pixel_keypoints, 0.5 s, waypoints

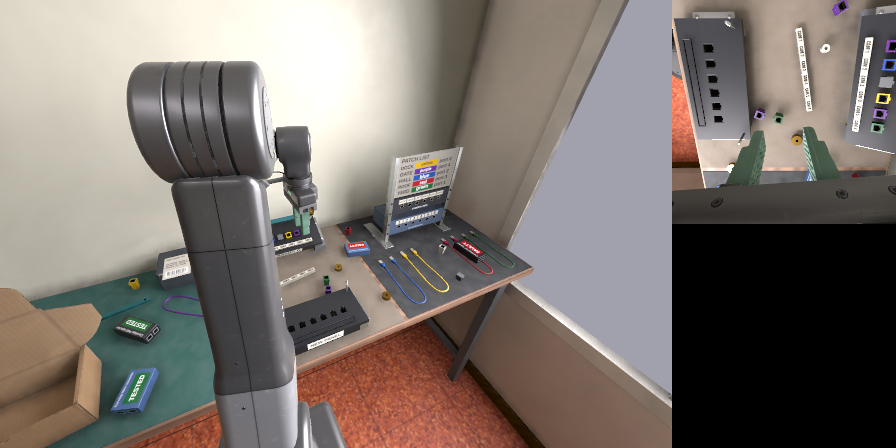R -93 5 730, 0 82 57, -48 -50 72, 37. Base. Camera 665, 0 -82 -57

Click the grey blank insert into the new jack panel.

R531491575535549572521534563 B500500500
